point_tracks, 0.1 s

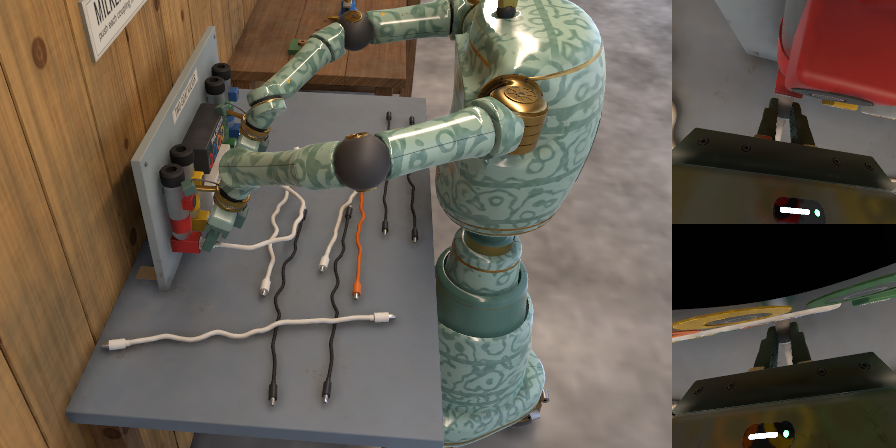R -245 -128 1571, -44 68 59, 7 -63 77, 17. L -265 37 1371, -42 67 60, 8 -64 77, 17. Base. Camera 983, 1 -77 -64
0: (251.1, 131.8, 1.500)
1: (231.7, 174.3, 1.557)
2: (234.6, 165.5, 1.586)
10: (227.3, 200.8, 1.298)
11: (210.8, 234.8, 1.385)
12: (206.7, 246.5, 1.357)
base: (0.000, 0.000, 0.000)

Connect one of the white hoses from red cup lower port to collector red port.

0: (251.4, 131.6, 1.500)
1: (232.7, 172.1, 1.563)
2: (234.2, 167.3, 1.579)
10: (227.8, 200.5, 1.299)
11: (210.2, 237.0, 1.379)
12: (208.0, 243.3, 1.364)
